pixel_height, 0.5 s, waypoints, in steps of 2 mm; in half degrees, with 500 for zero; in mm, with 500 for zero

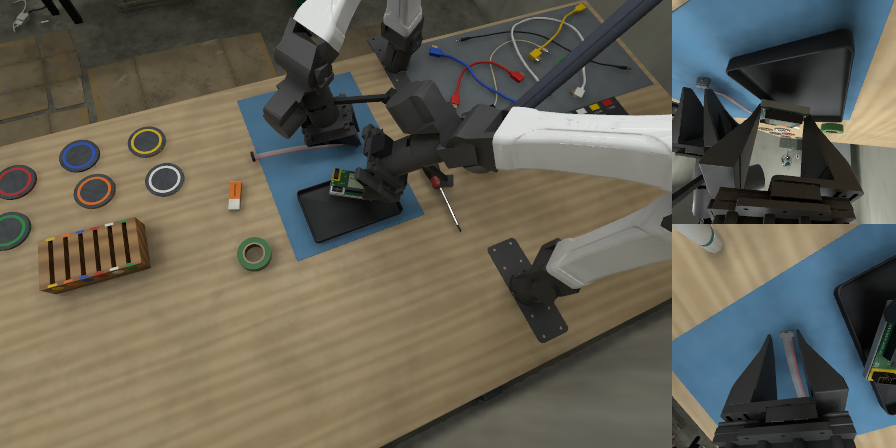R 92 607 433, 33 94 3, 9 0 -100, 31. L 113 587 307, -61 78 11, -17 0 -98, 54. Camera 1438, 7 93 35, 100 -8 0

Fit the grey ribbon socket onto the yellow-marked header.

R355138411498499501497 L369183425500500500496
